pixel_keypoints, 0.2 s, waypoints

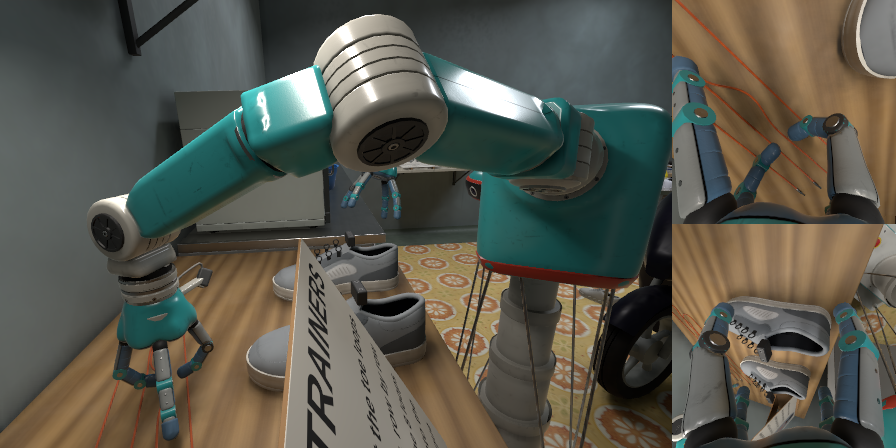R 77 -34 752, -24 97 0, 77 19 -61, 126, tips 0 -73 123, 72 0 123, 0 72 123, -72 0 123. L -215 203 425, 3 96 29, 89 -16 43, 16, tips 0 15 111, 97 0 108, 0 -15 111, -97 0 108. Base. Camera 364, -3 -95 -30

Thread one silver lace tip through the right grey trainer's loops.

R550410493t500503500i497500500m500497500r503500500 L318609500352722502318739498t500500500i499500500m500500500r501500500 B500500500
